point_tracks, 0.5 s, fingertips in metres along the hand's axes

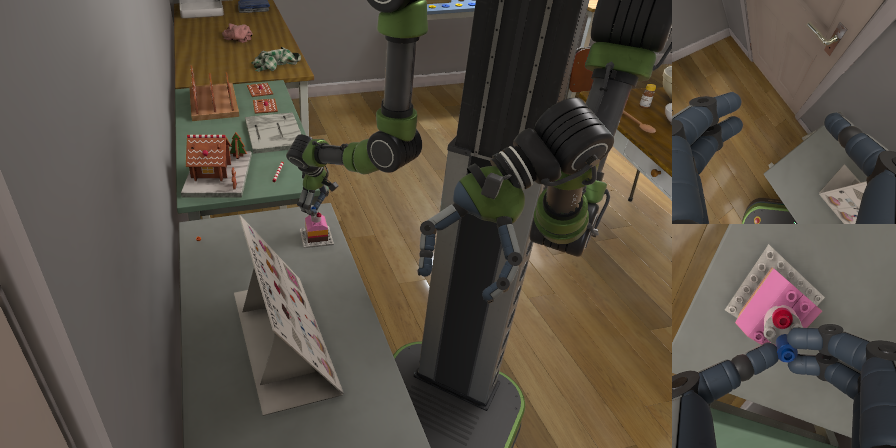R -70 -40 1757, -7 86 51, -57 38 -73, 6, tips 0 -12 130, 12 11 131, -12 10 130. L 159 70 734, -37 92 -7, -88 -33 34, 71, tips 0 44 145, 12 -44 146, -12 -44 146. Base. Camera 1843, 0 -81 -59
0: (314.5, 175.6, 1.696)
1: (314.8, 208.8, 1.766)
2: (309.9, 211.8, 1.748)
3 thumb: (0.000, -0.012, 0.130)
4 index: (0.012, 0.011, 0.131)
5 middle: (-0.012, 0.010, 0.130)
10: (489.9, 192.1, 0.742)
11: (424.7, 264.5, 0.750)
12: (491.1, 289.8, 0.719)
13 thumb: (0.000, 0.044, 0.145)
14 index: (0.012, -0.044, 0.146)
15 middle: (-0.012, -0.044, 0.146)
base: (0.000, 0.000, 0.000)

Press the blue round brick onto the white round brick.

0: (314.7, 176.3, 1.698)
1: (314.5, 209.9, 1.766)
2: (310.7, 212.2, 1.751)
3 thumb: (0.000, -0.008, 0.127)
4 index: (0.012, 0.006, 0.127)
5 middle: (-0.012, 0.007, 0.129)
10: (489.7, 191.9, 0.742)
11: (424.6, 264.4, 0.750)
12: (491.0, 289.6, 0.719)
15 middle: (-0.012, -0.043, 0.146)
